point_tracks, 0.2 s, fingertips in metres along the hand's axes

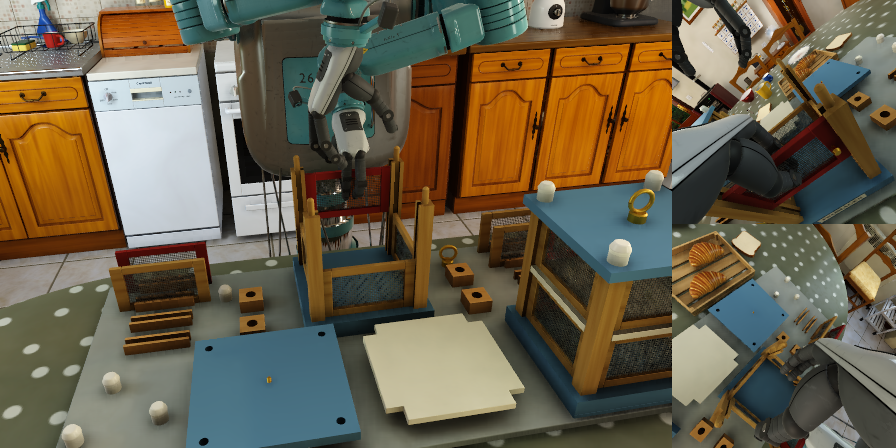R 40 -116 771, 54 69 48, -82 55 14, 70, tips 15 4 125, 21 89 126, 4 89 125. L 22 -59 961, 1 89 45, -26 -43 86, 4, tips 16 -34 125, 22 -52 126, 4 -54 125. Base. Camera 591, -3 -88 -48
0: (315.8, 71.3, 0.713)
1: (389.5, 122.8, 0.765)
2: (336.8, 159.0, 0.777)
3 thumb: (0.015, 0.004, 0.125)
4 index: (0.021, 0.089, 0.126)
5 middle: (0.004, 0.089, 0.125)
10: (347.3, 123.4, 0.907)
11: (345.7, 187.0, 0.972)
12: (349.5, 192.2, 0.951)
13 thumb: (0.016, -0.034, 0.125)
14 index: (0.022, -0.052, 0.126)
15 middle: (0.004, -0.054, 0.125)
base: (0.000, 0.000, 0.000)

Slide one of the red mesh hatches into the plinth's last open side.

0: (315.7, 71.4, 0.713)
1: (389.3, 123.0, 0.765)
2: (336.7, 159.0, 0.777)
3 thumb: (0.015, 0.005, 0.125)
5 middle: (0.005, 0.089, 0.125)
10: (347.4, 128.0, 0.911)
11: (346.2, 191.5, 0.974)
12: (349.1, 195.9, 0.956)
13 thumb: (0.018, -0.045, 0.122)
14 index: (0.021, -0.047, 0.124)
15 middle: (0.005, -0.051, 0.123)
